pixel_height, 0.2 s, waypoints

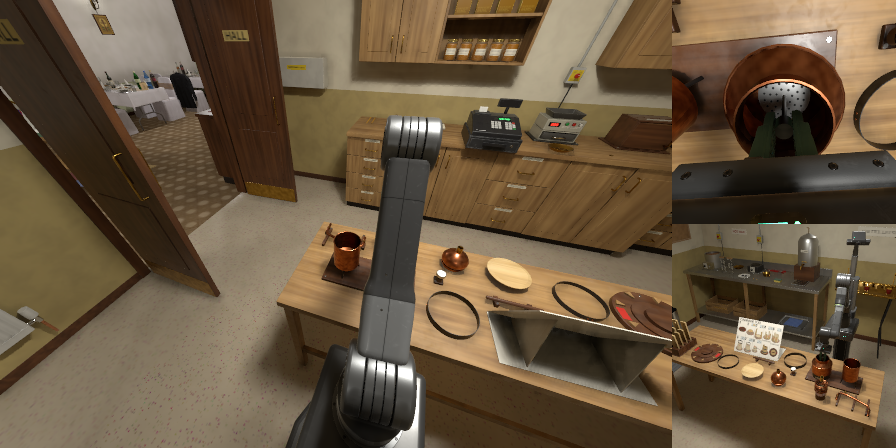R 246 679 608, 0 100 0, 95 0 -32, 17. Base. Camera 841, 0 64 77, 100 0 0

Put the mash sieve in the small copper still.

R396257157500500500483 B500500500
